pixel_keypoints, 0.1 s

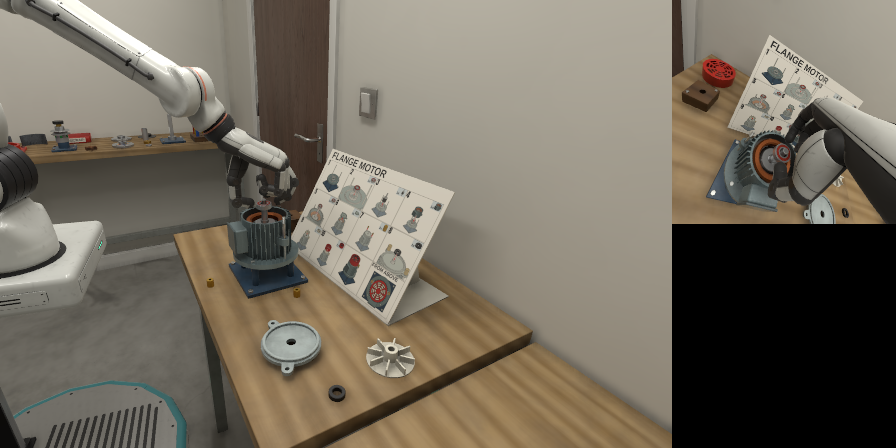R -163 -38 882, -1 91 42, 94 -13 31, 25, tips 23 34 155, 24 99 156, 9 62 104, -14 58 89, -31 57 81. Base. Camera 512, 3 -91 -41

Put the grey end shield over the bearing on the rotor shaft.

R425386491417465490439462493t500500500i500500500m500500500r500500503l500500501 B500500500
